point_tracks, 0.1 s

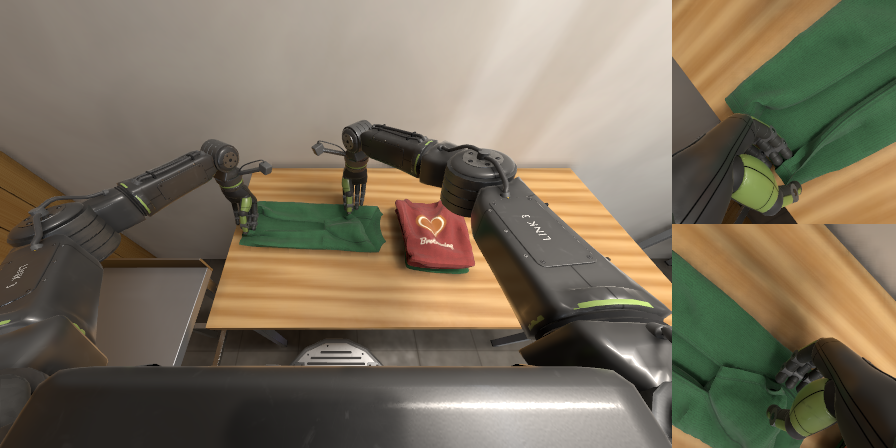R 39 -50 698, 0 97 24, -1 -24 97, 28, tips 15 25 124, 21 68 125, 4 69 125, -13 69 121, -27 71 109. L -260 11 670, 0 98 18, 0 18 -98, 28, tips 15 -25 124, 21 -68 125, 4 -68 125, -13 -69 121, -28 -71 109. Base. Head 0 55. Camera 599, 0 -57 -82
0: (348.1, 167.3, 0.669)
1: (348.1, 208.3, 0.675)
2: (347.1, 205.7, 0.722)
3: (0.015, 0.025, 0.124)
4: (0.021, 0.068, 0.125)
5: (0.004, 0.069, 0.125)
6: (-0.013, 0.069, 0.121)
7: (-0.027, 0.071, 0.109)
10: (245.2, 186.0, 0.648)
11: (244.8, 228.3, 0.647)
12: (250.9, 225.1, 0.694)
13: (0.015, -0.025, 0.124)
14: (0.021, -0.068, 0.125)
15: (0.004, -0.068, 0.125)
16: (-0.013, -0.069, 0.121)
17: (-0.028, -0.071, 0.109)
base: (0.000, 0.000, 0.000)
head: (0.000, 0.960)

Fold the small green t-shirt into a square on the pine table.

0: (348.5, 163.8, 0.653)
1: (348.4, 205.9, 0.666)
2: (347.4, 202.6, 0.712)
4: (0.021, 0.068, 0.126)
6: (-0.012, 0.069, 0.122)
7: (-0.027, 0.071, 0.110)
10: (242.6, 183.1, 0.633)
11: (243.9, 226.4, 0.639)
12: (250.0, 222.2, 0.686)
14: (0.021, -0.069, 0.125)
15: (0.004, -0.069, 0.125)
16: (-0.012, -0.069, 0.122)
17: (-0.027, -0.071, 0.110)
